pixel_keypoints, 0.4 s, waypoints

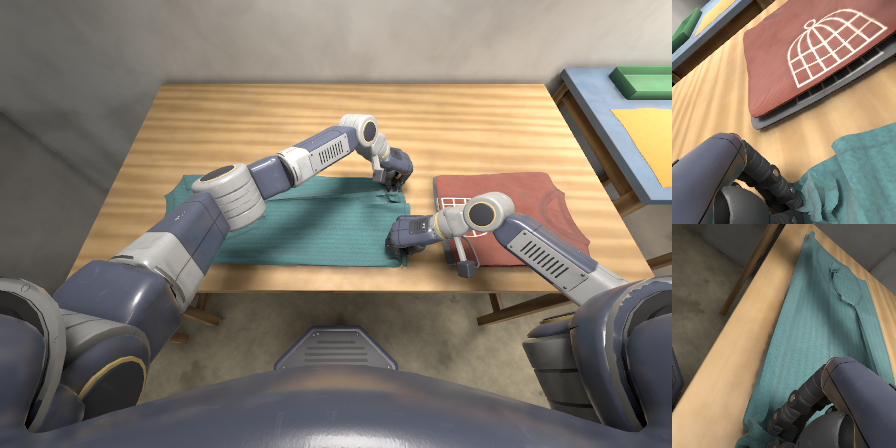R 158 71 658, 0 47 88, -99 -15 8, 1, tips 14 35 124, 22 49 125, 5 52 126, -13 47 121, -28 49 109. L 161 -108 756, 0 47 88, -98 15 -8, 0, tips 16 -38 125, 23 -51 126, 7 -49 126, -13 -47 122, -28 -49 109. Base. Head 0 62. Camera 1434, 0 -47 -88

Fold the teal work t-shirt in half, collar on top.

R575509499565541499560540498t505536483i497481490m500488494r500500500l500501500 L564397499552443499559441499t503464481i496520490m497512493r500500500l500499500 B500500500
